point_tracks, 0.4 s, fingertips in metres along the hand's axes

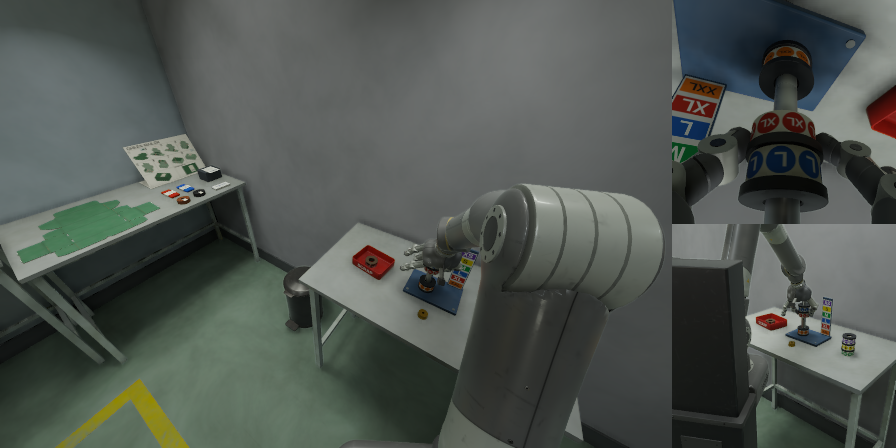R 350 151 847, 16 45 88, -95 -18 26, 47, tips 0 -37 175, 30 100 174, 0 33 177, -30 95 177. Base. Camera 1544, 0 -82 -57
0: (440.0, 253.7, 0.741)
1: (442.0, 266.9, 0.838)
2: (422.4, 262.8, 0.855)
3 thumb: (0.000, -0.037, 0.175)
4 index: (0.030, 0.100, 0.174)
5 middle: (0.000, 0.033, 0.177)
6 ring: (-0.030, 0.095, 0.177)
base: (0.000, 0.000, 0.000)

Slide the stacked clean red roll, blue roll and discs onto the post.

0: (436.2, 264.5, 0.768)
1: (436.5, 275.6, 0.867)
2: (421.6, 272.3, 0.881)
3 thumb: (0.000, -0.023, 0.172)
4 index: (0.030, 0.100, 0.175)
5 middle: (0.000, 0.012, 0.172)
